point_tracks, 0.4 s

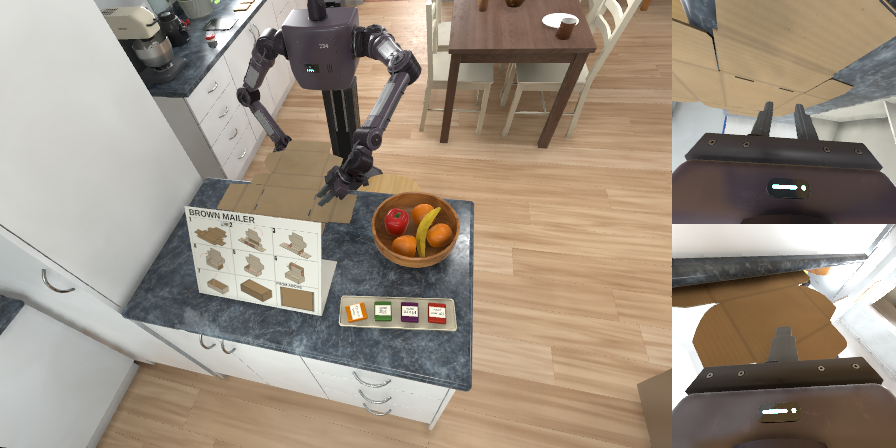R -186 -284 1570, 41 28 -87, 91 -11 40, 0. L -53 -90 1255, -64 55 54, 14 77 -62, 31. Base. Camera 1885, -13 -61 -79
0: (285.5, 156.4, 1.674)
1: (291.2, 159.6, 1.566)
2: (295.5, 159.5, 1.574)
10: (341.8, 177.0, 1.190)
11: (320.9, 203.0, 1.240)
12: (319.3, 192.6, 1.271)
base: (0.000, 0.000, 0.000)

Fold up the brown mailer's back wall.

0: (298.8, 165.4, 1.619)
1: (303.3, 169.9, 1.509)
2: (307.7, 168.9, 1.514)
10: (342.2, 178.8, 1.197)
11: (321.4, 204.6, 1.246)
12: (319.8, 194.3, 1.278)
